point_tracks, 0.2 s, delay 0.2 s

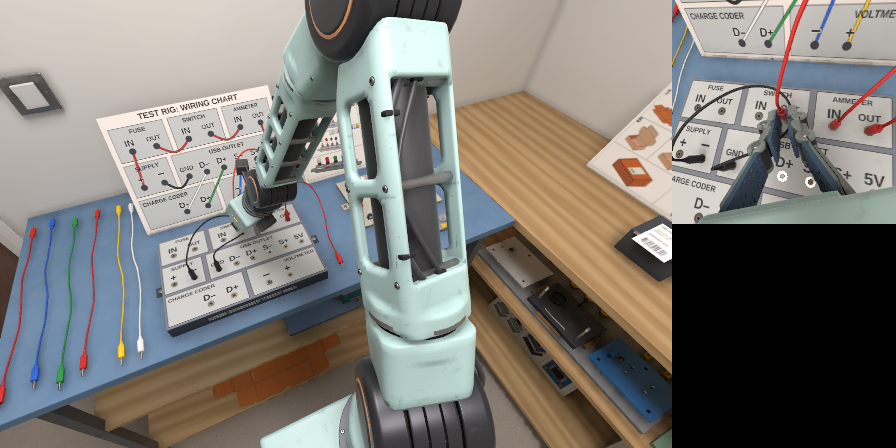R -228 -4 794, -43 22 88, 70 -54 48, 11. Base. Camera 683, 0 -66 -75
0: (250.9, 209.0, 0.689)
1: (235.2, 225.0, 0.787)
2: (245.7, 218.2, 0.801)
base: (0.000, 0.000, 0.000)

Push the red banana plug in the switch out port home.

0: (245.8, 190.2, 0.649)
1: (231.9, 208.3, 0.749)
2: (239.3, 203.8, 0.759)
